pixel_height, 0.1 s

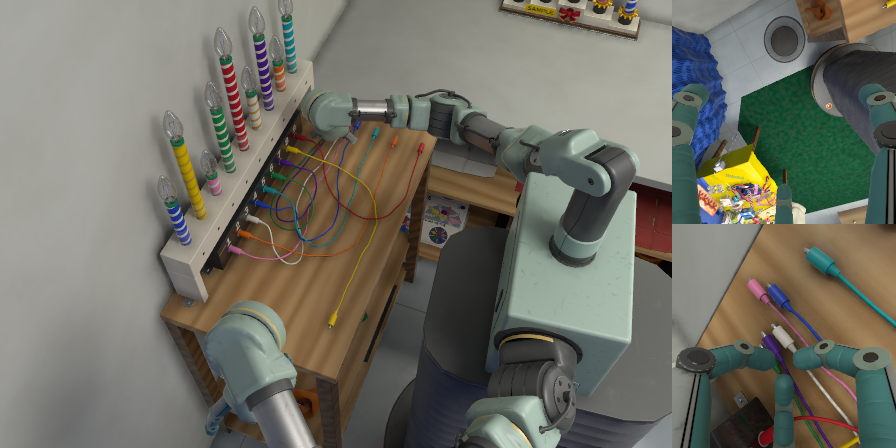R -29 1261 1187, 12 84 53, -17 54 -82, 19, tips 0 -18 133, 16 9 133, -15 9 133. L -122 940 333, 0 100 0, 27 0 96, 142, tips 0 82 147, 71 -41 147, -71 -41 147. Base. Camera 1303, -2 82 58, 100 3 0

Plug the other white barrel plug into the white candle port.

R337129036500503500499t500500499i500500500m500500500 L267413363 B500500500
